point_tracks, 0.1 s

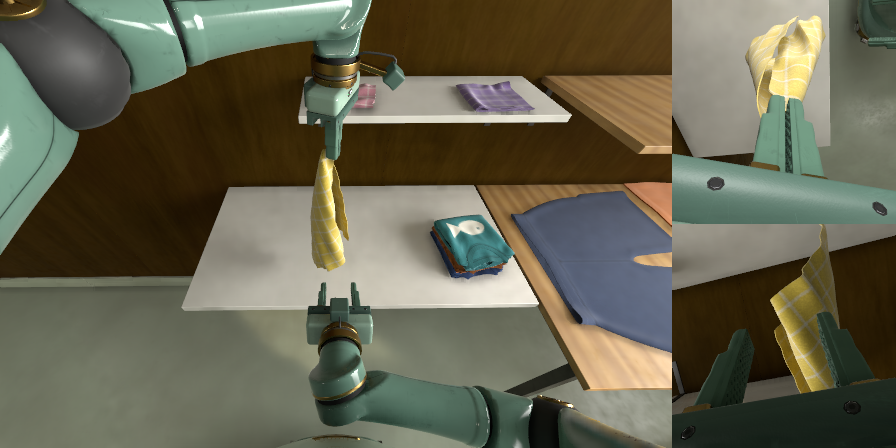R 5 137 556, 0 -42 91, -100 0 0, 51. L -5 -133 484, -3 66 75, -34 70 -62, 2. Base. Head 0 48. Camera 1443, 0 -67 -74
0: (338.6, 334.6, 0.448)
1: (354.7, 288.5, 0.557)
2: (320.6, 288.6, 0.556)
10: (334.1, 79.2, 0.393)
11: (330.0, 152.8, 0.477)
12: (334.2, 146.5, 0.490)
base: (0.000, 0.000, 0.000)
head: (0.002, 0.836)

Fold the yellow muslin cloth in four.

0: (338.6, 335.0, 0.447)
1: (354.7, 288.7, 0.556)
2: (320.6, 289.0, 0.556)
10: (334.1, 79.3, 0.393)
11: (330.2, 152.6, 0.477)
12: (334.1, 146.7, 0.490)
